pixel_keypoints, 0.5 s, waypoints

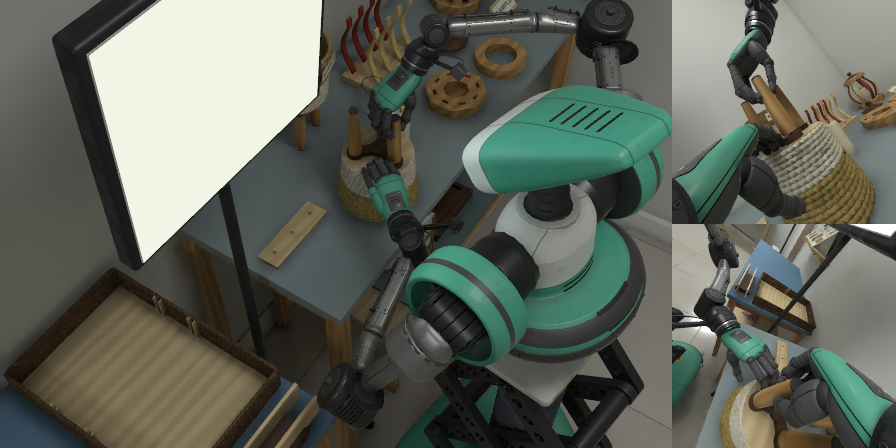R 126 -198 1759, 6 62 78, -82 48 -32, 15, tips 15 34 123, 21 65 125, 4 64 125, -12 60 121, -28 63 109. L 113 -84 1836, -15 -17 97, 27 94 21, 78, tips 15 0 124, 21 -93 125, 3 -94 125, -12 -94 121, -28 -95 107. Base. Camera 1506, -4 -62 -78

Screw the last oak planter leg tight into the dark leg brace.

R557293501562360496552357505t504530486i499482494m501492497r500500500l500501500 L561453503555470501544416504t500500501i501501499m500513499r500501500 B500500500
